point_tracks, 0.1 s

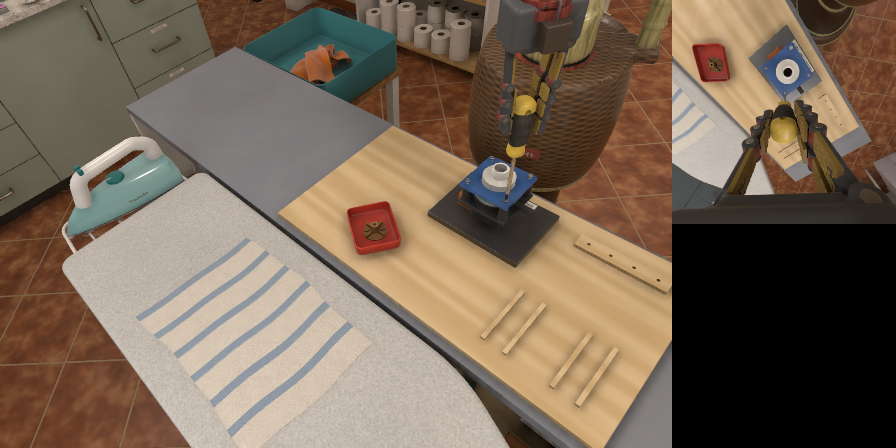R 271 -156 699, 13 65 75, 98 -21 2, 31. Camera 747, -12 -65 -75
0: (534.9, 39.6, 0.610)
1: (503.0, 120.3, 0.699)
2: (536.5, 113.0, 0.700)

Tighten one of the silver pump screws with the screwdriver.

0: (534.2, 40.6, 0.610)
1: (510.5, 124.5, 0.691)
2: (527.6, 110.9, 0.707)
